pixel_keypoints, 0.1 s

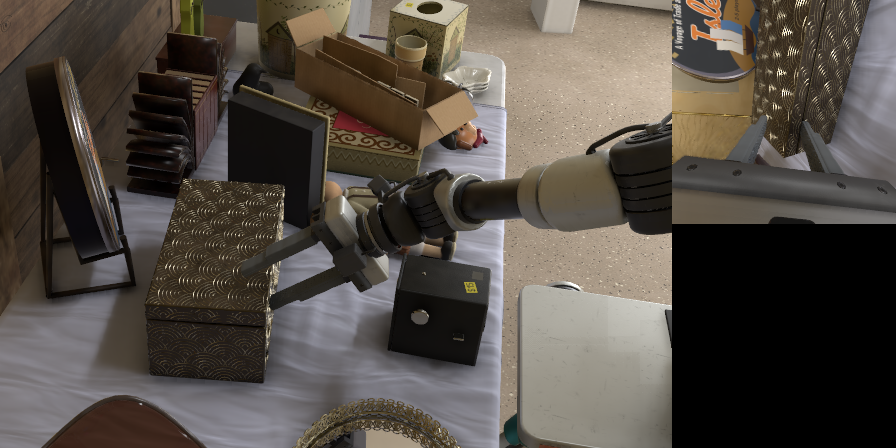R -100 83 1310, -86 40 33, 52 70 49, 58. Camera 988, 7 -80 -59

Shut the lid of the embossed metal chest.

R502539502414563503443616501
